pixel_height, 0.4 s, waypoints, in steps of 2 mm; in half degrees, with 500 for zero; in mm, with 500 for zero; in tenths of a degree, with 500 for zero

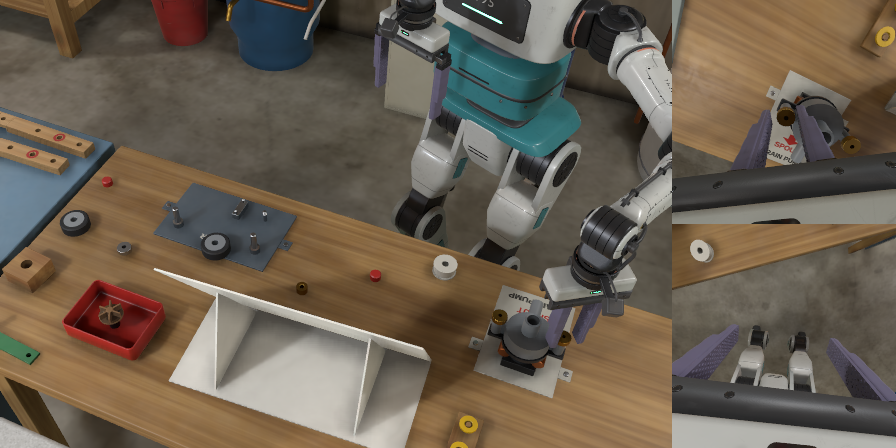R 144 908 1155, 0 100 0, -71 0 71, 128. L 388 1045 694, 0 100 -1, -98 0 -18, 36. Base. Camera 2002, 0 74 67, 100 -1 0

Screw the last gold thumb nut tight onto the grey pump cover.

R406094547 L563335478500410500500 B500500500
